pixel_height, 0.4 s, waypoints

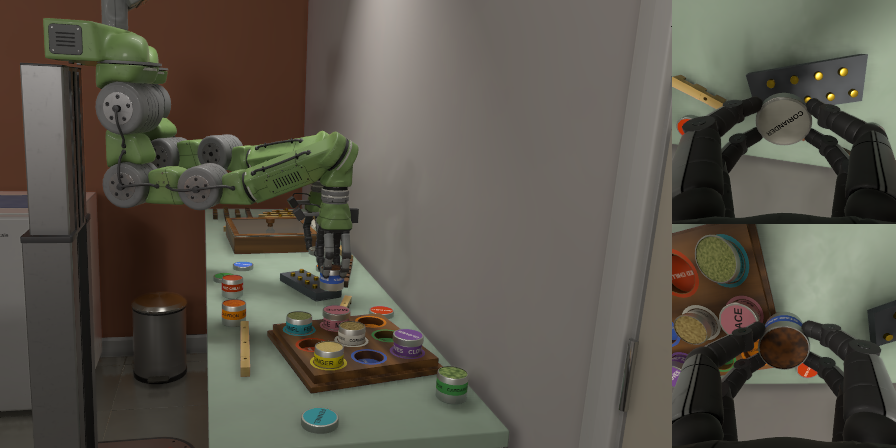R 8 380 1311, 0 100 0, -22 0 97, 35, tips 19 -25 146, 18 25 146, -18 27 146, -18 -27 146. L -25 393 1540, 0 100 0, -38 0 92, 42, tips 18 29 146, 18 -29 146, -18 -30 146, -18 31 146. Base. Camera 515, 1 21 98, 100 -4 0

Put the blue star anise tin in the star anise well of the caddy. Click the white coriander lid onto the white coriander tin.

R331267135500500500485t500508498i500487496m500487497r500514496 L319247121500500500485t500492498i501512497m501513497r501487497 B498396499
